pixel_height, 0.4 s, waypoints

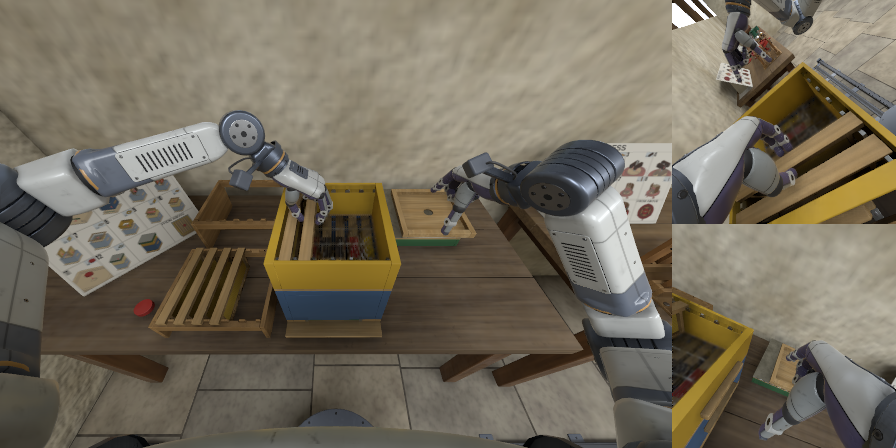R 227 325 367, -25 95 16, 6 -15 99, 71, tips 15 -12 123, 15 103 124, 6 43 74, -10 40 66, -22 39 60. L -62 364 376, -1 100 3, -100 -1 -1, 25, tips 15 -27 124, 24 -67 125, 6 -67 126, -10 -42 56, -22 -42 51. Base. Head 0 46. Camera 683, 0 72 70, 100 0 0

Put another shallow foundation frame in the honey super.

R439206358500500500499t500500500i500502500m500500500r500500500l500500500 L307209343500500500504t500504500i500501500m500500500r500501501l500500500 B500500500
